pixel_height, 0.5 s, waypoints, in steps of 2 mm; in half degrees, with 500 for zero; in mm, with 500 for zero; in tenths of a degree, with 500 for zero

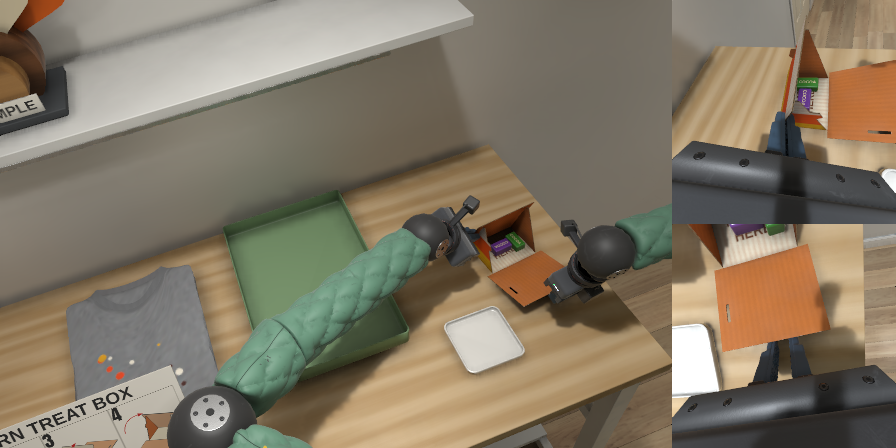R 329 1011 684, -13 95 27, 90 0 43, 16. L 175 972 817, 53 66 54, 41 36 -84, 1. Base. Camera 1847, -8 74 67, 99 11 0

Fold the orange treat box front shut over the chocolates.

R554270440507500504500 L472236436500500500502 B500500500
